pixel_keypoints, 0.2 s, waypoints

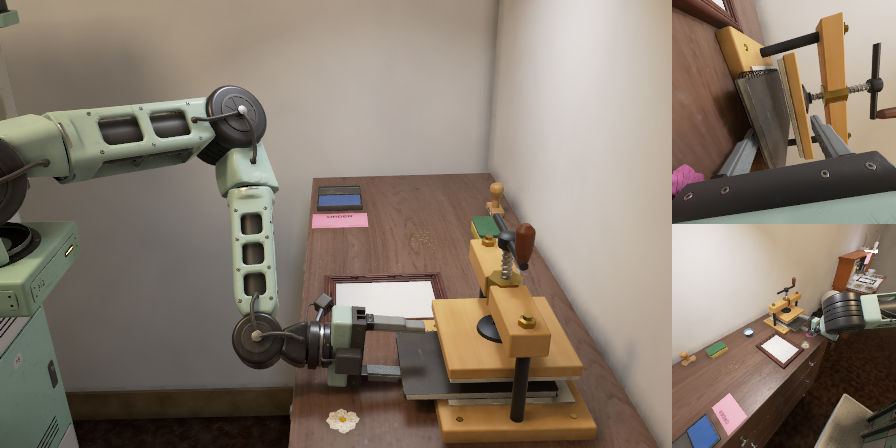R 112 184 947, 100 6 3, 7 -90 -42, 72. Camera 625, -3 -91 -42

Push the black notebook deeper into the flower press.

R483681500
